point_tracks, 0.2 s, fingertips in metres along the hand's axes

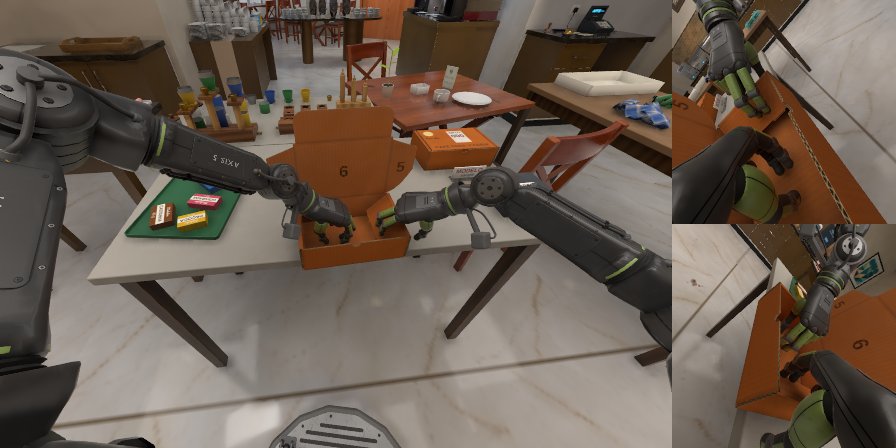R 158 21 595, -8 50 86, -98 -21 3, 73, tips 15 6 124, 24 92 125, 6 96 125, -10 40 66, -22 39 59. L -4 38 619, 0 61 80, -99 13 -9, 26, tips 15 -27 124, 23 -68 126, 6 -67 126, -10 -40 66, -21 -39 59. Base. Head 6 45. Camera 1283, 0 -71 -71
0: (418.7, 203.9, 0.492)
1: (419.0, 235.8, 0.594)
2: (381.2, 227.8, 0.597)
3 thumb: (0.015, 0.006, 0.124)
4 index: (0.024, 0.092, 0.125)
5 middle: (0.006, 0.096, 0.125)
6 ring: (-0.010, 0.040, 0.066)
7 little: (-0.022, 0.039, 0.059)
10: (332.6, 206.5, 0.523)
11: (324.2, 239.1, 0.617)
12: (342.2, 236.7, 0.621)
13 thumb: (0.015, -0.027, 0.124)
14 index: (0.023, -0.068, 0.126)
15 middle: (0.006, -0.067, 0.126)
16 ring: (-0.010, -0.040, 0.066)
17 little: (-0.021, -0.039, 0.059)
base: (0.000, 0.000, 0.000)
head: (0.103, 0.786)

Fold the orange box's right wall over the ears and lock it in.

0: (417.2, 203.9, 0.498)
1: (416.5, 230.2, 0.607)
2: (381.3, 226.8, 0.604)
3 thumb: (0.015, 0.011, 0.124)
4 index: (0.023, 0.091, 0.125)
7 little: (-0.021, 0.039, 0.059)
10: (331.9, 211.6, 0.530)
11: (322.2, 243.3, 0.623)
12: (340.6, 241.3, 0.628)
13 thumb: (0.015, -0.024, 0.124)
14 index: (0.025, -0.065, 0.126)
15 middle: (0.006, -0.068, 0.126)
head: (0.101, 0.785)
